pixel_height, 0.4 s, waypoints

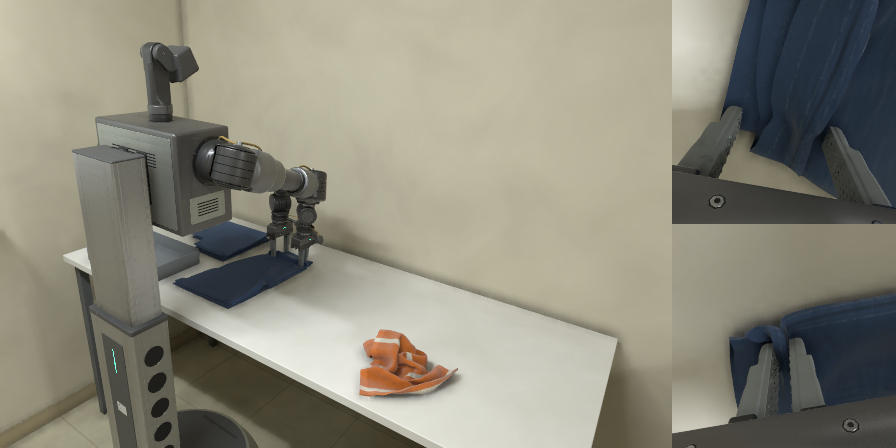R -101 828 1718, -6 100 4, -56 0 -83, 11. L -201 825 1809, 0 100 -6, -56 -5 -82, 68. Base. Camera 850, 1 36 93, 100 -4 0

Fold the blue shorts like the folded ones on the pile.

R302261020500500500495 L279251021500500500500 B500500500
